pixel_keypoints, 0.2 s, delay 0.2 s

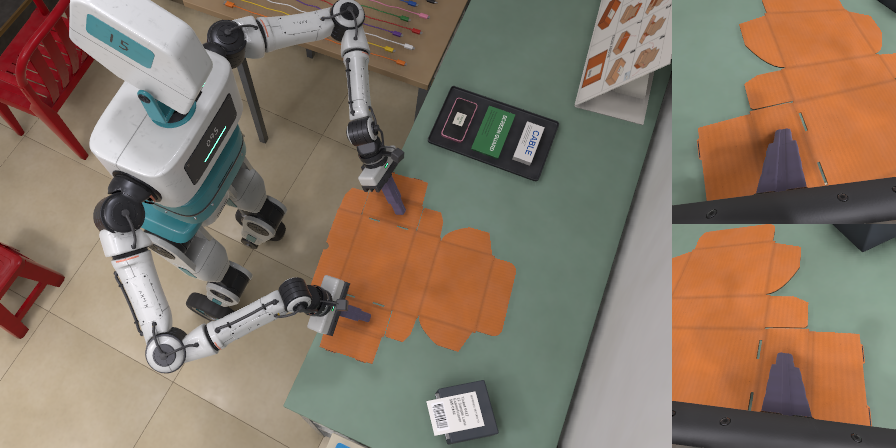R 70 229 1571, 61 29 73, -32 94 -10, 0. L 168 -39 1676, 41 71 57, -48 70 -53, 0. Base. Camera 2422, -4 -38 -93

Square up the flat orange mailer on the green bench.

R485615507516623507514635507 L543424505557478505561471505 B500500500
